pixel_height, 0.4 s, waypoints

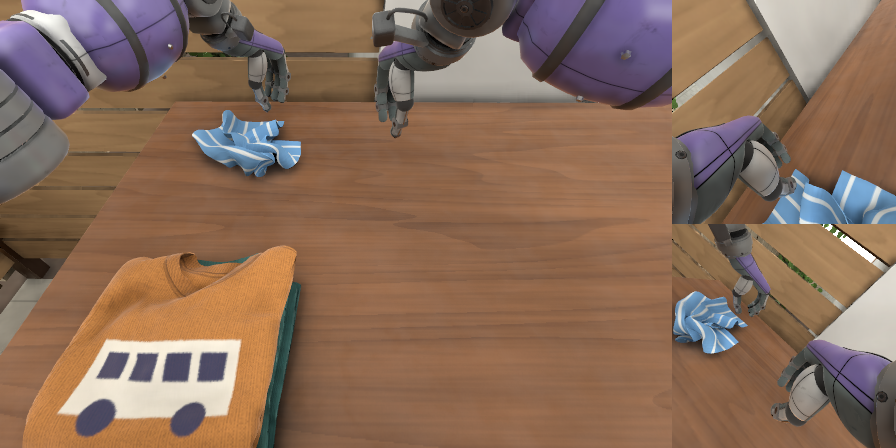R 82 250 423, 0 100 2, -22 -2 98, 25, tips 15 27 124, 21 67 126, 4 67 125, -13 68 122. L -118 288 559, 2 100 2, -49 3 -87, 22, tips 15 -29 124, 21 -65 125, 4 -67 125, -13 -68 122. Base. Head 0 49. Camera 349, 0 75 66, 100 0 0

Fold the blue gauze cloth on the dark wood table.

R369121083498496500501t500500500i500500500m500500500r500500500 L274120014498502501504t500503501i500498500m500499501r500500500
